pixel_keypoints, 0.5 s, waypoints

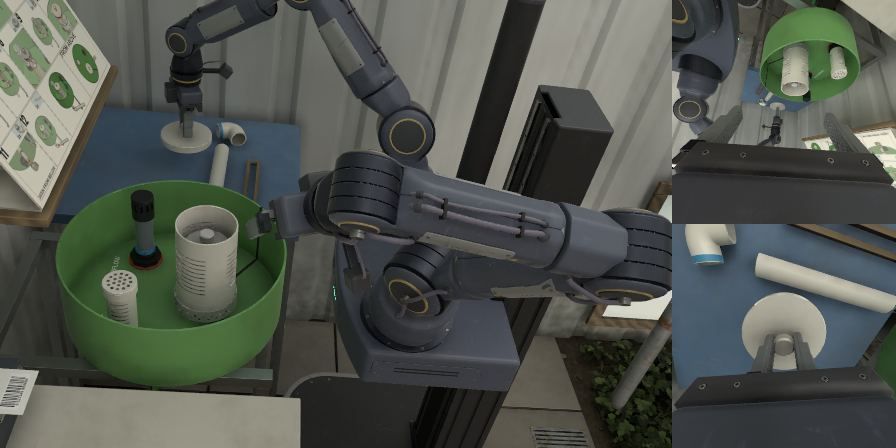R -343 -219 1570, -14 77 63, 37 63 -68, 24. L -51 -2 896, -36 14 92, -91 15 -38, 110. Base. Camera 1749, 13 -77 -63

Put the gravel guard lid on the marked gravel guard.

R357297366355370370358383375 L492476500413508500505486500 B500500500
